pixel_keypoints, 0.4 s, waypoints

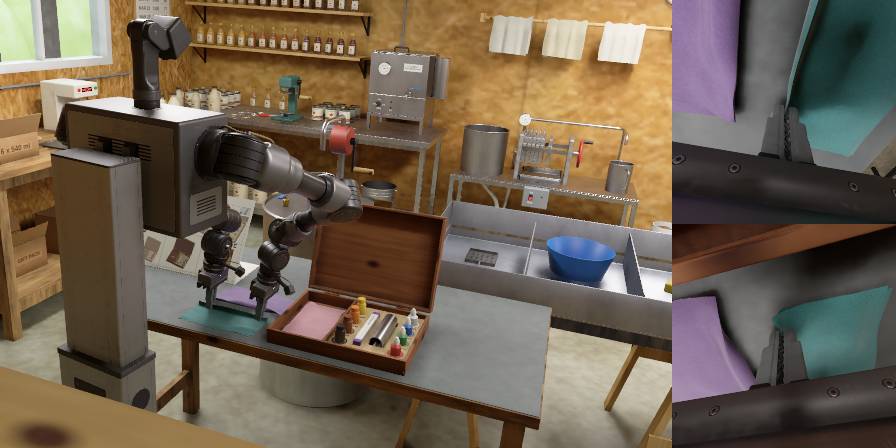R -236 281 1941, -25 90 35, -34 25 -91, 3. L -398 253 1996, -16 93 32, -34 25 -91, 3. Base. Camera 924, 6 -94 -32

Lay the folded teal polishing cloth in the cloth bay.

R431585499423635496421637501 L377568498372620500375618496 B500500500
